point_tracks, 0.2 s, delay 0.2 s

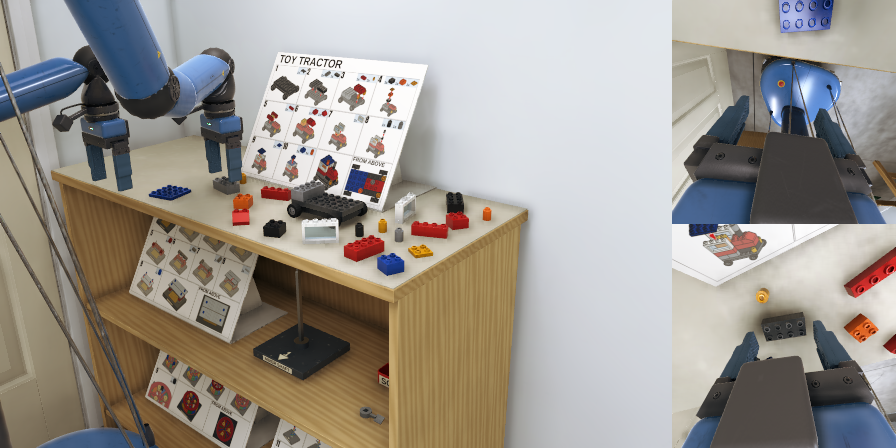R -241 -114 1458, 3 93 36, 61 27 -75, 79. L -450 -90 1350, 3 93 36, 71 23 -66, 94. Base. Camera 458, -3 -93 -36
0: (218.6, 115.3, 1.415)
1: (213.0, 165.5, 1.495)
2: (235.1, 175.2, 1.421)
10: (101.2, 118.7, 1.307)
11: (124.9, 183.4, 1.312)
12: (96.7, 172.6, 1.388)
base: (0.000, 0.000, 0.000)

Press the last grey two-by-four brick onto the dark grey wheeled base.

0: (220.3, 125.4, 1.422)
1: (218.5, 176.6, 1.488)
2: (231.8, 182.8, 1.443)
10: (101.2, 118.8, 1.306)
11: (124.9, 183.6, 1.312)
12: (96.7, 172.7, 1.387)
